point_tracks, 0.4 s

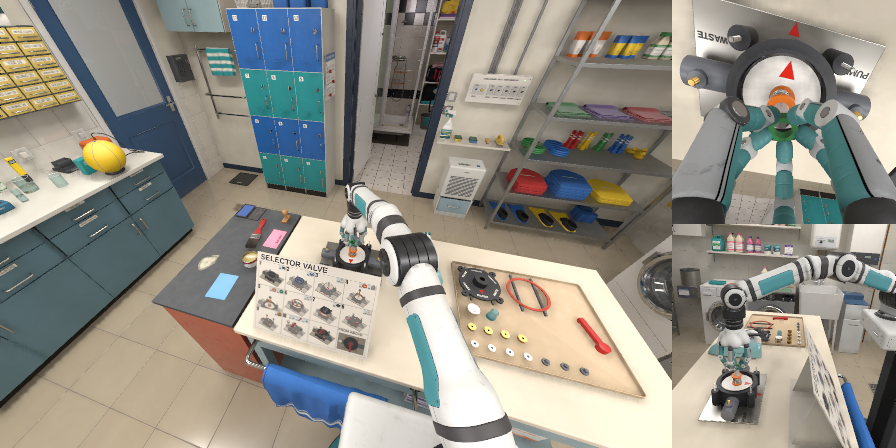R 72 76 1000, -1 75 66, -58 -54 61, 23, tips 0 -20 146, 18 -6 146, 11 15 146, -12 17 146, -19 -6 146. Base. Head 15 41. Camera 860, 0 -75 -66
0: (353.4, 219.3, 0.921)
1: (355.0, 243.7, 0.987)
2: (348.7, 237.7, 1.013)
3: (0.000, -0.020, 0.146)
4: (0.018, -0.006, 0.146)
5: (0.011, 0.015, 0.146)
6: (-0.012, 0.017, 0.146)
7: (-0.019, -0.006, 0.146)
base: (0.000, 0.000, 0.000)
head: (0.263, 0.722)

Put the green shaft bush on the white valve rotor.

0: (353.0, 223.8, 0.938)
1: (353.5, 246.4, 1.008)
2: (349.4, 242.5, 1.025)
3: (0.000, -0.010, 0.141)
4: (0.005, 0.001, 0.139)
5: (0.005, 0.004, 0.140)
6: (-0.003, 0.003, 0.137)
7: (-0.005, 0.000, 0.139)
